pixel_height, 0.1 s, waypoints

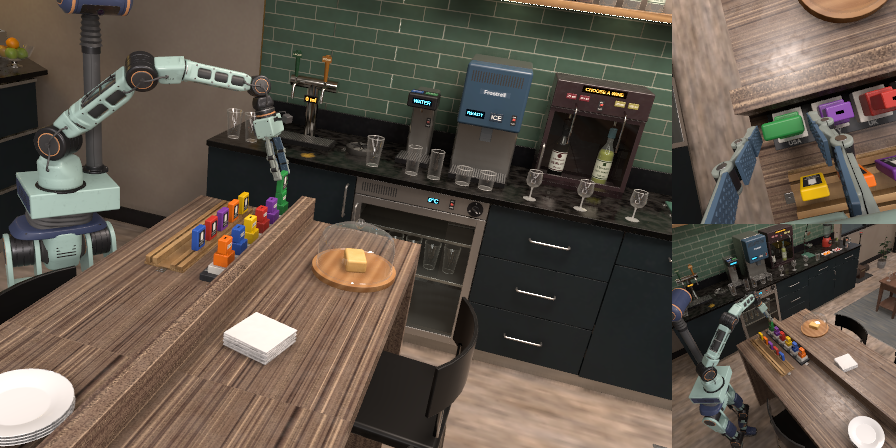R -102 655 1958, 34 94 -9, -28 1 -96, 62. Base. Camera 842, 5 39 92, 99 -12 0

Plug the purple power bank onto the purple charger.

R279165204500500500499 B500500500
